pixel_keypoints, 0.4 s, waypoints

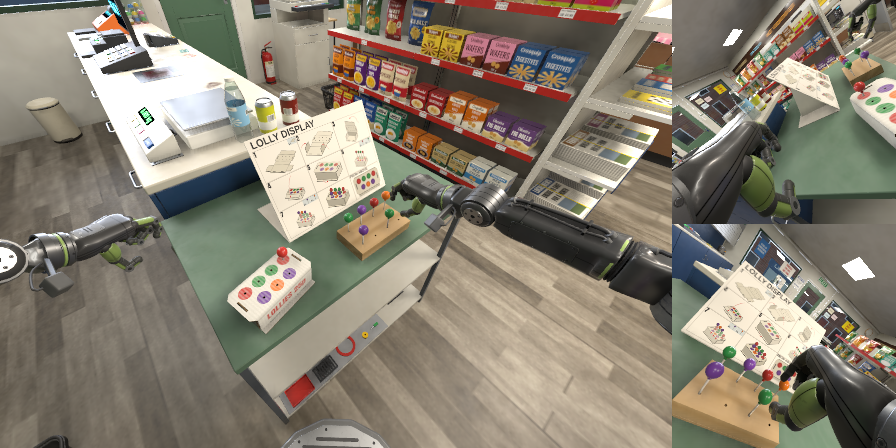R 165 -50 691, -26 35 90, -50 -85 18, 20, tips 15 22 124, 16 71 126, 6 43 74, -10 41 66, -21 39 60. L -405 54 581, 18 41 90, -44 85 -30, 28, tips 16 -17 107, 16 -77 108, 6 -44 74, -10 -41 66, -22 -39 59. Base. Camera 1383, 0 -69 -72

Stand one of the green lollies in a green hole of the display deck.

R575450573558491561548469562t500497500i500503500m500500500r500500500l500500499 L263503500308552498324519502t499500500i500501500m500500500r500499499l500500500 B500500500
